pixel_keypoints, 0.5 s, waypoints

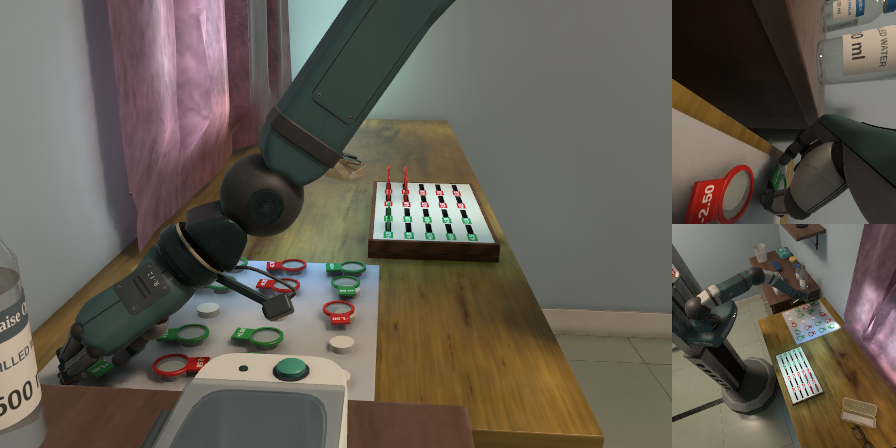R -231 139 611, -49 61 62, -63 24 -74, 22, tips 15 22 124, 15 73 125, 6 44 74. Base. Camera 354, 0 -94 -33

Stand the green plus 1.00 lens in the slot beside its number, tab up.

R312623503282699500249723503t501502500i501498500m500500500 B500500500
